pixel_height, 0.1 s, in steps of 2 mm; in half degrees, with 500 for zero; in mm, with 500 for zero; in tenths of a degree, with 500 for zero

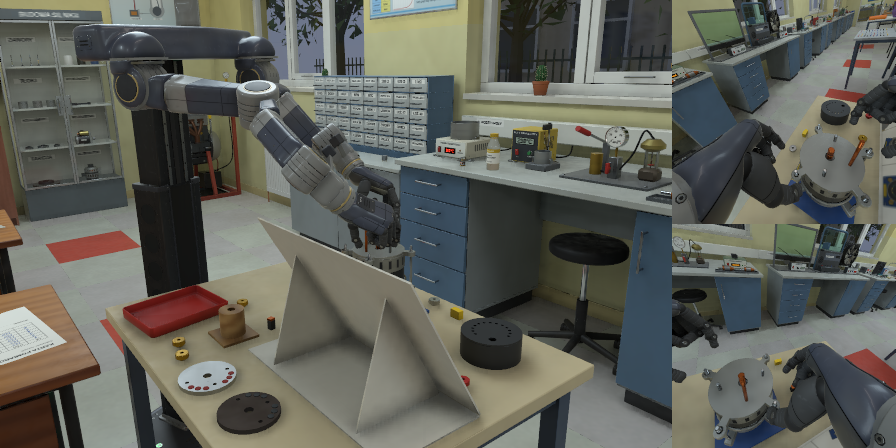R 72 353 1073, 8 88 47, 99 -3 -11, 37, tips 15 11 124, 15 83 125, 6 44 74, -10 41 66, -21 39 59. L 88 353 1230, -1 88 -48, -100 4 9, 38, tips 15 -10 124, 15 -83 125, 6 -43 74, -10 -40 66, -21 -39 59. Base. Camera 1360, -1 28 96, 100 3 0

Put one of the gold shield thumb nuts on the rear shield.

R374239506500500500501t500501500i500500500m500500499r500500500l499500499 L377219504501502499499t500500499i501499500m500500500r500500500l500500500 B500500500
